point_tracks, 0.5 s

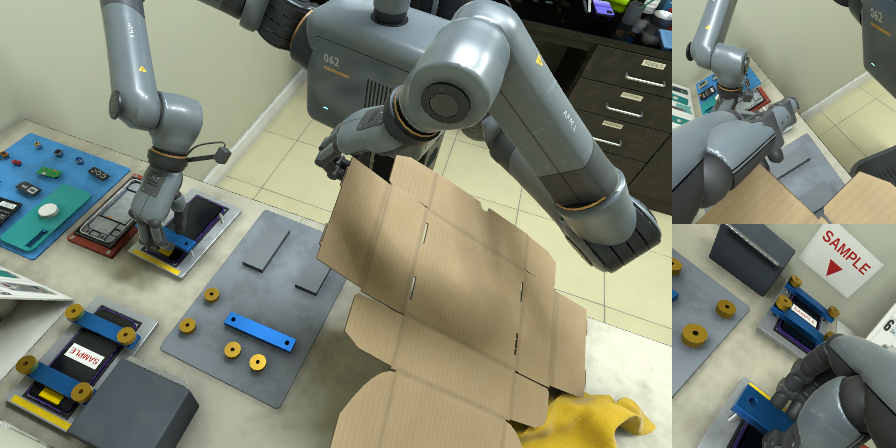R -305 22 786, -5 62 78, -45 68 -57, 18, tips 17 29 123, 25 64 125, 6 64 124, -13 42 57. L 57 -74 584, 17 53 83, 88 30 -37, 0, tips 67 -95 79, 27 -81 105, 6 -85 111, -16 -79 106. Camera 1516, 5 -64 -77
0: (152.5, 190.7, 0.693)
1: (178.1, 227.7, 0.797)
2: (164.3, 242.1, 0.775)
3: (0.017, 0.029, 0.123)
4: (0.025, 0.064, 0.125)
5: (0.006, 0.064, 0.124)
6: (-0.013, 0.042, 0.057)
10: (367.0, 103.4, 0.484)
11: (382.6, 171.4, 0.580)
12: (369.3, 167.7, 0.588)
13: (0.067, -0.095, 0.079)
14: (0.027, -0.081, 0.105)
15: (0.006, -0.085, 0.111)
16: (-0.016, -0.079, 0.106)

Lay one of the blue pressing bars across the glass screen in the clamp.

0: (157.5, 193.8, 0.699)
1: (177.1, 232.7, 0.800)
2: (168.8, 241.3, 0.786)
3: (0.020, 0.053, 0.114)
4: (0.024, 0.051, 0.121)
5: (0.006, 0.052, 0.120)
6: (-0.013, 0.041, 0.057)
10: (367.0, 103.5, 0.484)
11: (382.6, 171.4, 0.580)
12: (369.3, 167.7, 0.588)
14: (0.028, -0.081, 0.105)
16: (-0.016, -0.079, 0.105)
